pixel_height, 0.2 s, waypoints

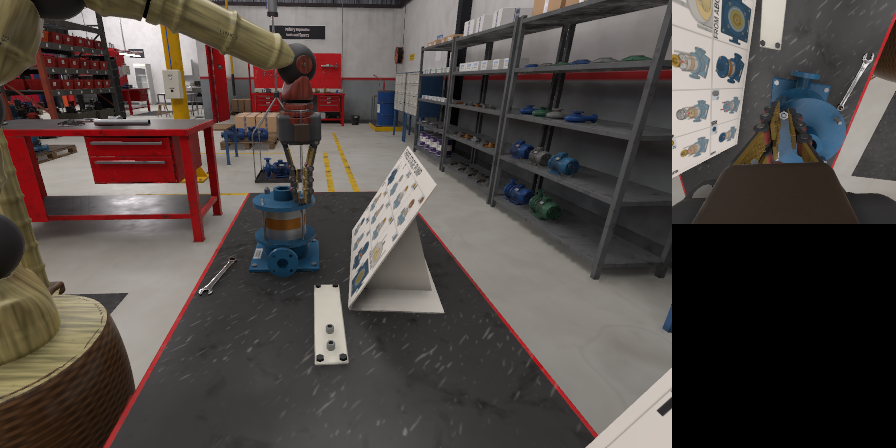R -79 248 839, 1 100 1, -97 1 -24, 12. Camera 435, 0 36 93, 100 -1 0

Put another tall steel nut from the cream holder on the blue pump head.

R301193186501560500496
